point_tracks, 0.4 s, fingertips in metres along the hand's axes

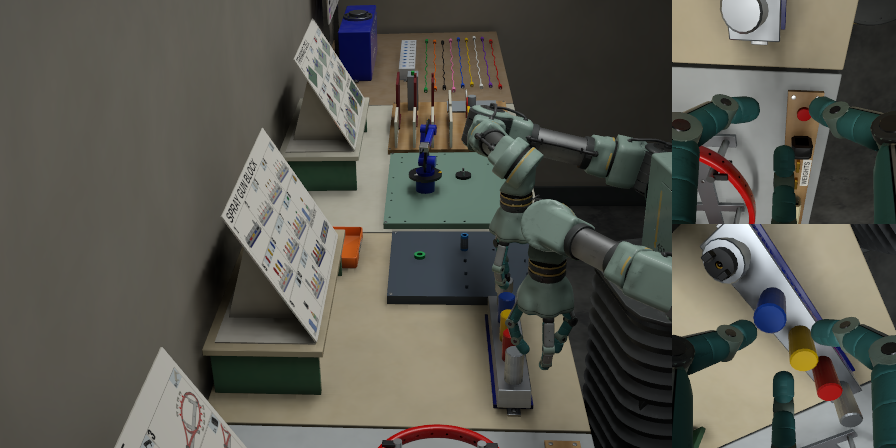R 343 99 1733, 6 89 46, 33 42 -85, 46, tips 0 -31 147, 27 16 147, -27 15 147. L 346 214 1503, 5 89 45, 89 -25 39, 42, tips 0 30 147, 25 -15 147, -25 -14 147. Base. Camera 1037, -5 -89 -46
0: (514.4, 219.2, 1.678)
1: (503.7, 266.5, 1.761)
2: (520.8, 282.4, 1.705)
3 thumb: (0.000, -0.031, 0.147)
4 index: (0.027, 0.016, 0.147)
5 middle: (-0.027, 0.015, 0.147)
10: (544.7, 289.0, 1.449)
11: (555.5, 344.6, 1.515)
12: (525.7, 355.8, 1.491)
13 thumb: (0.000, 0.030, 0.147)
14 index: (0.025, -0.015, 0.147)
15 middle: (-0.025, -0.014, 0.147)
base: (0.000, 0.000, 0.000)

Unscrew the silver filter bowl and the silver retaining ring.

0: (516.3, 219.0, 1.676)
1: (505.4, 266.3, 1.759)
2: (522.6, 282.2, 1.703)
4 index: (0.027, 0.015, 0.147)
10: (547.2, 289.1, 1.447)
11: (557.7, 344.7, 1.513)
12: (527.9, 356.0, 1.489)
base: (0.005, -0.041, -0.107)
